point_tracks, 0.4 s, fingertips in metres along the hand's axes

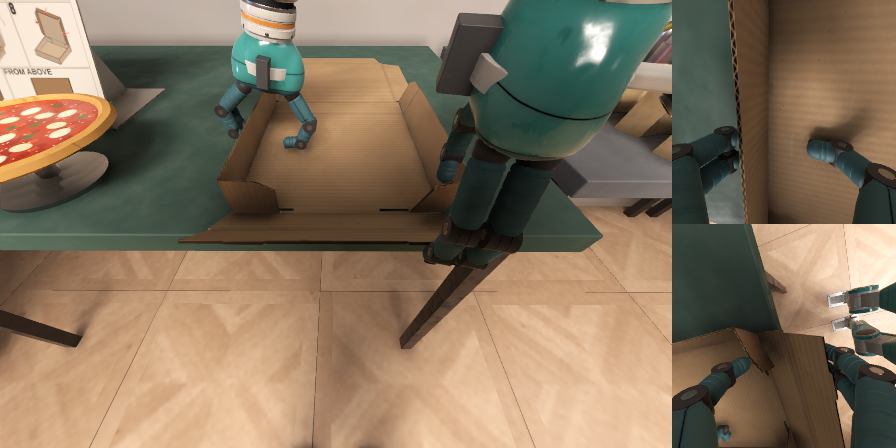R 104 -17 213, 2 52 85, -22 83 -51, 75, tips 0 -46 145, 12 45 148, -12 48 148. L -110 -132 384, -21 62 75, 98 15 15, 43, tips 0 31 129, 12 -30 130, -12 -30 130. Base. Head 0 50. Camera 217, 0 -64 -76
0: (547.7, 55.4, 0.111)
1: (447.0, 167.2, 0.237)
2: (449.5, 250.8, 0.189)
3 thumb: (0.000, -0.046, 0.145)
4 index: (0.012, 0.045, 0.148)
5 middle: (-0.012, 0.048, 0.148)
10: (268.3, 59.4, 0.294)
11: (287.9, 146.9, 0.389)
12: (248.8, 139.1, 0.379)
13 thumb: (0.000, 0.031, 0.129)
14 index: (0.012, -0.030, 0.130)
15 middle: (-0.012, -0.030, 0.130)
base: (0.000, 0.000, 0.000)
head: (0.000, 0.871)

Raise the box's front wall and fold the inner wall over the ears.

0: (582.5, 20.4, 0.123)
1: (480.4, 164.3, 0.242)
2: (470.8, 227.7, 0.186)
3 thumb: (0.000, -0.047, 0.145)
4 index: (0.012, 0.046, 0.146)
5 middle: (-0.012, 0.046, 0.149)
10: (270.7, 68.8, 0.300)
11: (283.2, 152.1, 0.394)
12: (253.6, 145.6, 0.386)
13 thumb: (0.000, 0.031, 0.131)
14 index: (0.012, -0.025, 0.129)
15 middle: (-0.012, -0.026, 0.129)
